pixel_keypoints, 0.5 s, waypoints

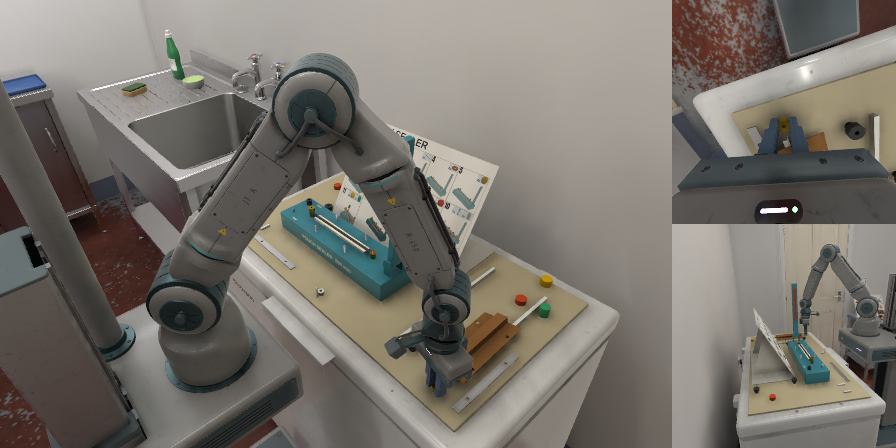R 181 290 843, 5 81 58, -44 -50 74, 15. Base. Camera 764, -6 -81 -58

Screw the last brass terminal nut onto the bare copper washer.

R554578584559650585547642569 B500500500
